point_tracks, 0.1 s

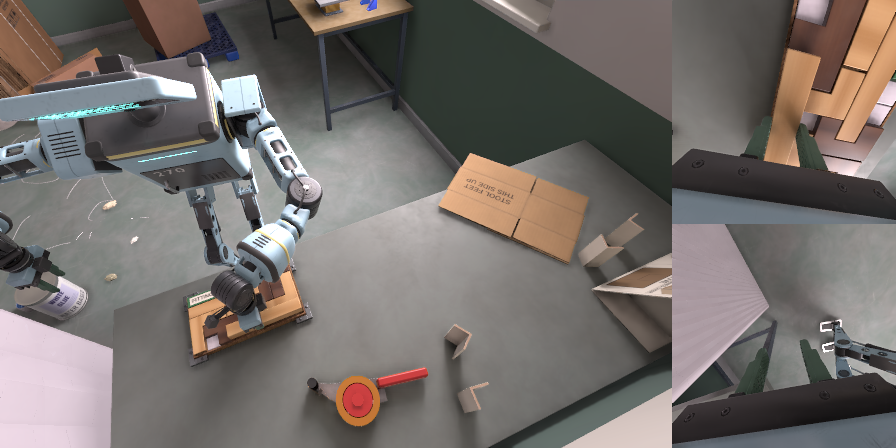R -849 174 952, 6 56 82, -20 -80 56, 44. L -220 267 883, 7 56 82, -37 -75 55, 34. Base. Camera 1731, -6 -56 -82
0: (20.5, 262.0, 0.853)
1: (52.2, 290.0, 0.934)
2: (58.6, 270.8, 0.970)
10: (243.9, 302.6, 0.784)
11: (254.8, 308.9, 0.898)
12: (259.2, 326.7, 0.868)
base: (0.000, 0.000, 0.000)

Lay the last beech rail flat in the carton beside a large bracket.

0: (20.5, 262.0, 0.853)
1: (52.2, 289.9, 0.934)
2: (58.6, 270.8, 0.970)
10: (244.0, 302.4, 0.785)
11: (256.2, 314.1, 0.890)
12: (257.8, 320.8, 0.879)
